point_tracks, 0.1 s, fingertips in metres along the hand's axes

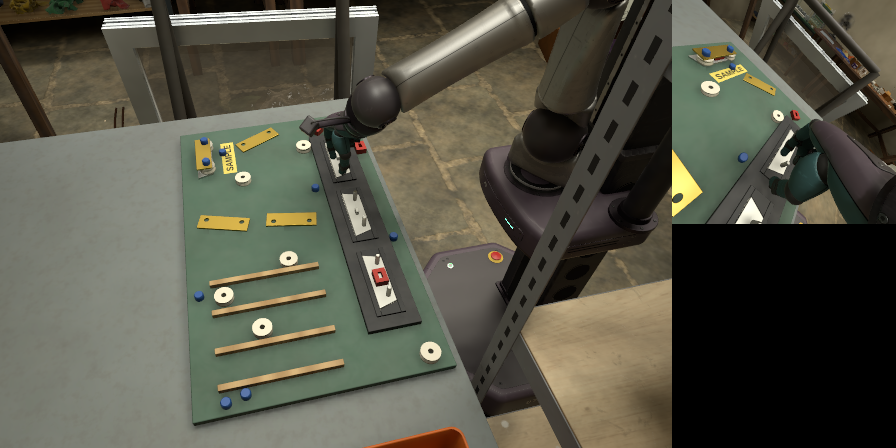R 3 -124 995, -1 66 75, -38 -70 61, 20, tips 15 23 125, 15 71 126, 6 43 74, -10 40 66, -22 39 59. Base. Camera 737, 1 -66 -75
0: (337.5, 109.0, 0.905)
1: (340.6, 166.1, 0.982)
2: (333.0, 153.7, 1.007)
3 thumb: (0.015, 0.023, 0.125)
4 index: (0.015, 0.071, 0.126)
5 middle: (0.006, 0.043, 0.074)
6 ring: (-0.010, 0.040, 0.066)
7 little: (-0.022, 0.039, 0.059)
base: (0.000, 0.000, 0.000)

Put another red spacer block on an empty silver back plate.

0: (331.0, 96.5, 0.931)
1: (332.4, 153.5, 1.008)
2: (329.3, 140.8, 1.034)
3 thumb: (0.015, 0.022, 0.125)
7 little: (-0.021, 0.039, 0.058)
